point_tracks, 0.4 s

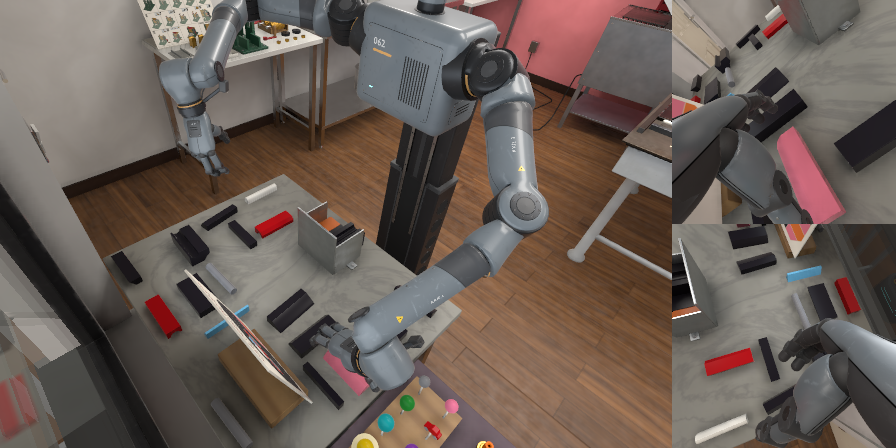R -298 -183 1018, 22 25 94, -5 97 -25, 71, tips 17 2 124, 28 90 125, 6 90 124, -13 40 67. L 29 305 850, -2 70 71, 65 55 -52, 96, tips 17 34 108, 31 -126 109, 6 -127 110, -20 -127 107. Base. Camera 854, 6 -72 -69
0: (197.4, 132.6, 0.905)
1: (224.8, 138.3, 1.029)
2: (220.6, 170.1, 1.006)
3: (0.017, 0.002, 0.124)
4: (0.028, 0.090, 0.125)
5: (0.006, 0.090, 0.124)
6: (-0.013, 0.040, 0.067)
10: (351.0, 333.4, 0.764)
11: (366.2, 380.3, 0.820)
12: (331.4, 341.5, 0.880)
13: (0.017, 0.034, 0.108)
14: (0.031, -0.126, 0.109)
15: (0.006, -0.127, 0.110)
16: (-0.020, -0.127, 0.107)
base: (0.000, 0.000, 0.000)

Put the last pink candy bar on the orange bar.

0: (197.2, 132.7, 0.905)
1: (224.7, 138.4, 1.029)
2: (220.5, 170.1, 1.006)
3: (0.017, 0.003, 0.124)
4: (0.028, 0.091, 0.125)
10: (350.9, 342.5, 0.784)
11: (366.2, 387.7, 0.839)
12: (332.1, 349.3, 0.900)
13: (0.017, 0.030, 0.113)
14: (0.031, -0.123, 0.112)
15: (0.006, -0.123, 0.115)
16: (-0.020, -0.122, 0.111)
base: (0.000, 0.000, -0.001)
